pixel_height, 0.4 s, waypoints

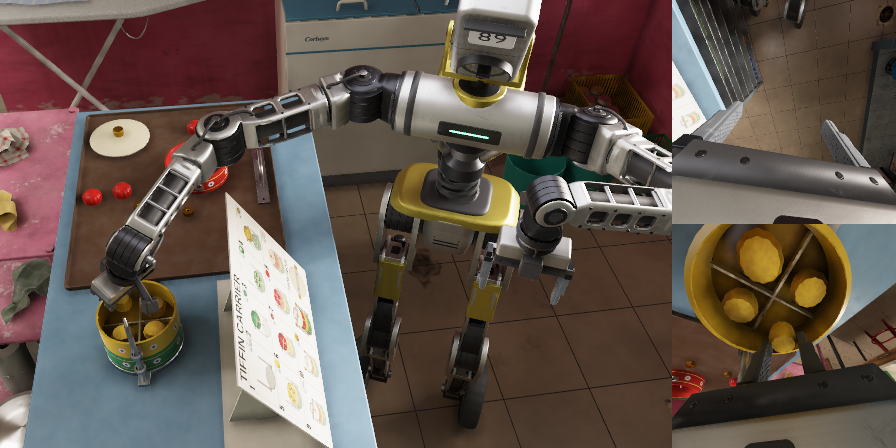R -386 1074 812, -31 93 22, -58 0 -81, 35. L 338 924 732, 0 100 0, 97 0 -26, 110. Base. Camera 1189, 2 73 69, 100 -3 0

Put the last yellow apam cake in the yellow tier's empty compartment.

R121305086499500500499 L518287265
